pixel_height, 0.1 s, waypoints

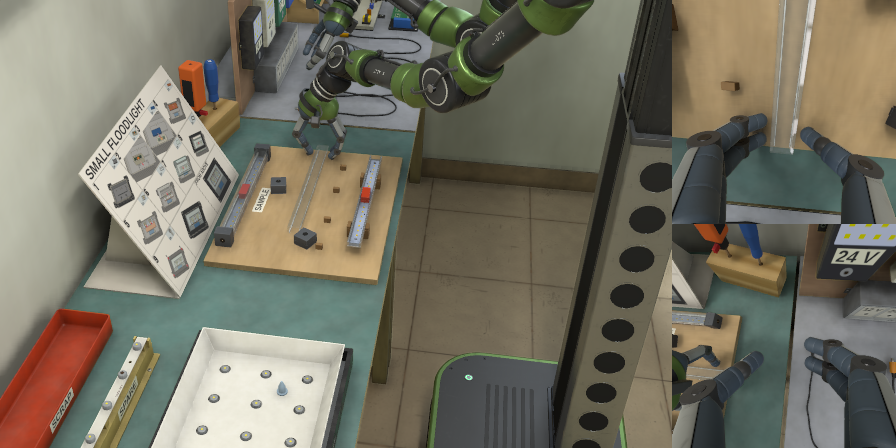R -61 882 1833, -53 85 0, -1 0 100, 44, tips 0 -31 145, 12 30 146, -12 30 146. L -39 1027 1656, 3 100 -1, -98 3 17, 36, tips 0 27 145, 12 -26 146, -12 -26 147. Base. Camera 1062, 0 60 80, 100 0 0

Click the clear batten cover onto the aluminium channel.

R311057181500500500501t500500500i500500500m500500500 L320149035501500500503t500502501i500498500m500498500 B500500500
